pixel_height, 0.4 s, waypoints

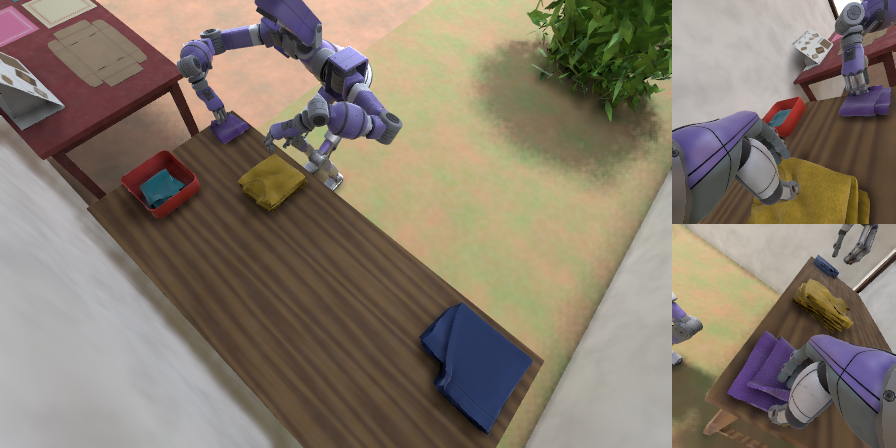R -442 1150 1085, -4 100 4, 70 6 -71, 34, tips 15 23 125, 21 71 125, 4 71 126, -13 72 121. L -153 1004 818, -21 98 -2, 97 21 11, 32, tips 15 -24 124, 21 -70 125, 4 -71 125, -12 -71 122. Base. Camera 1196, 5 89 44, 100 -6 0

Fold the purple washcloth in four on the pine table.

R218117033489500489501t500500500i500500501m500500500r500500500 L278144192500500500499t500501500i500500500m500500500r500500500 B500500500
